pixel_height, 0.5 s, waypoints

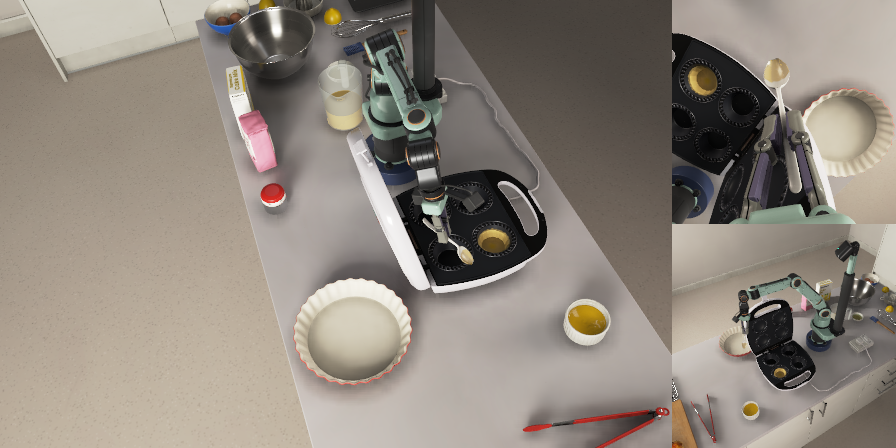R 86 1030 742, 18 98 -10, -37 -3 -93, 6. Camera 1345, -9 79 60, 99 11 0

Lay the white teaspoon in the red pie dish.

R386257294481510464494
